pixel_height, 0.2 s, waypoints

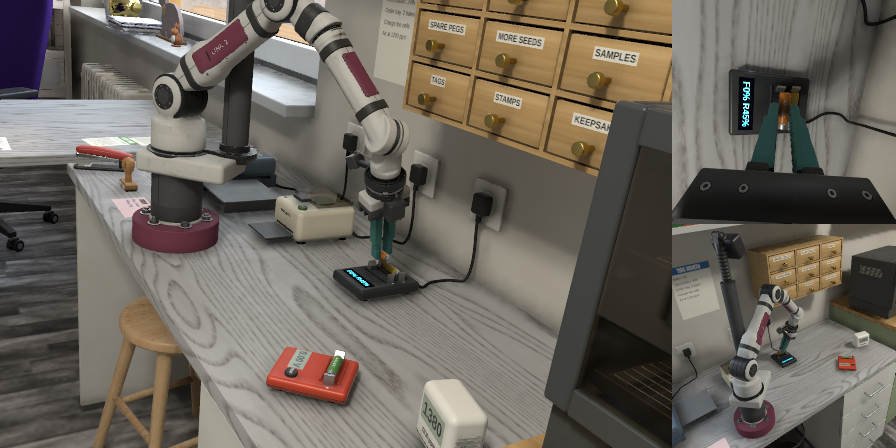R 131 439 1133, 11 92 37, 83 -29 48, 13. Camera 517, 4 33 94, 99 -11 0

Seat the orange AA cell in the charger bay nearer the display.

R380251072499500502487
